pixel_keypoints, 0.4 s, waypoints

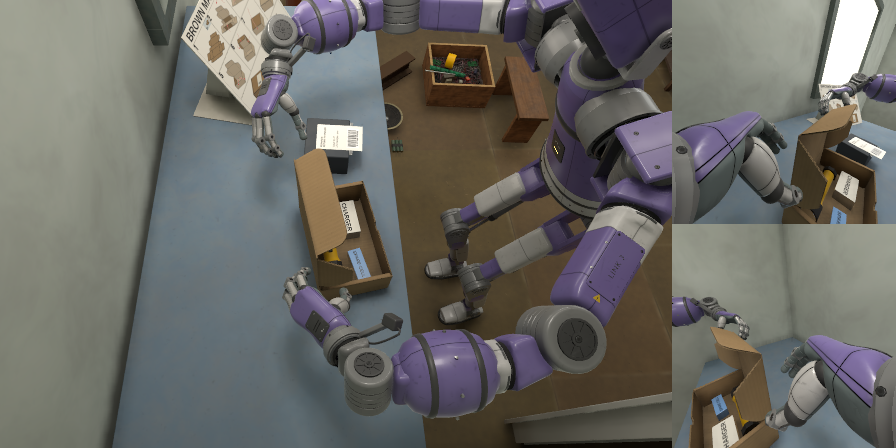R -98 -173 932, 40 82 40, -63 57 -53, 61, tips 15 9 125, 21 84 126, 4 85 126, -13 85 122. L -21 108 789, 11 -27 96, 90 43 1, 60, tips 15 -9 124, 21 -84 125, 4 -84 125, -12 -85 122. Base. Camera 948, 4 -46 -89

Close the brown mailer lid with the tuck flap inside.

R429310488469376491441406487t500500500i500499500m500500500r500500500 L476635500508603500466573500t500500500i501500500m500499500r500500499 B500500500
